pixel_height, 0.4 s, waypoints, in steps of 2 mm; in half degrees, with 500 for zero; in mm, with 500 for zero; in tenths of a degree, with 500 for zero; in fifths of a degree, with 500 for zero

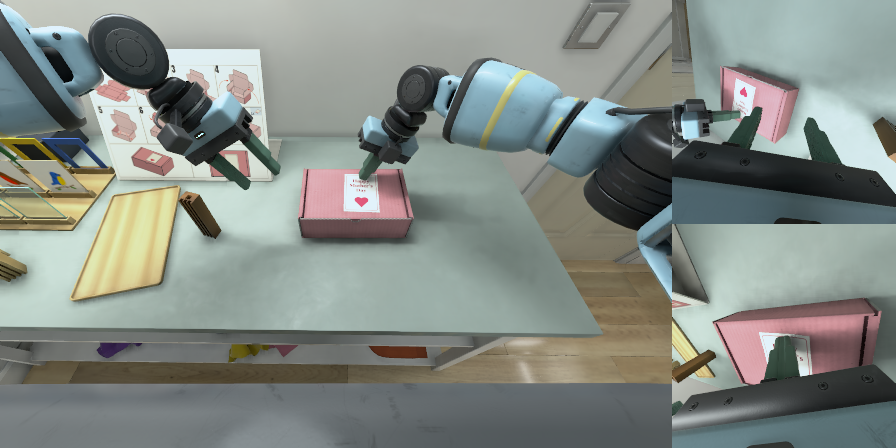R 66 397 445, -40 91 2, 91 40 4, 0. L -135 299 333, 50 87 -1, -87 50 0, 60. Base. Head 0 53. Camera 1285, 0 80 60, 100 0 0

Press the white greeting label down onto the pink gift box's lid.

R364169452500500499537 L257173493 B500500500
